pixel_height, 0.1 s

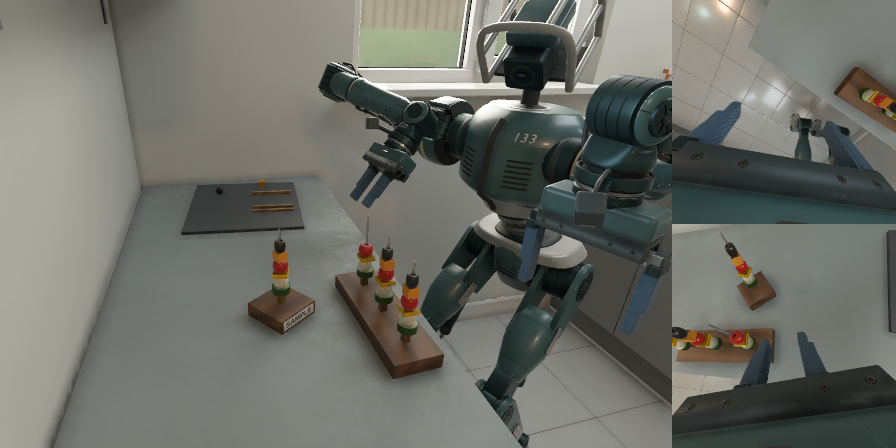R 65 334 853, -57 74 -34, -50 1 86, 36. L 285 276 417, 0 100 0, -59 0 80, 110. Base. Camera 508, 1 42 91, 100 -3 0

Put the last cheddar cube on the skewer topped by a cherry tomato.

R342187173503507496500 L574293232 B500500500
